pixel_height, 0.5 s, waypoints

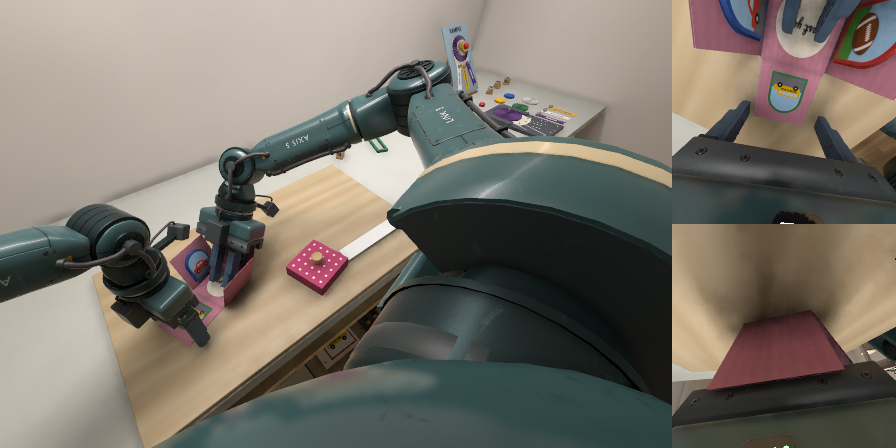R -211 454 321, -26 83 -50, 90 1 -44, 20. L -255 452 227, 0 100 -1, 90 0 -44, 90. Base. Head -54 45. Camera 483, 0 70 71, 100 0 0

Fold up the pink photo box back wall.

R221277027500500500499 L173331020500502499477 B500500500
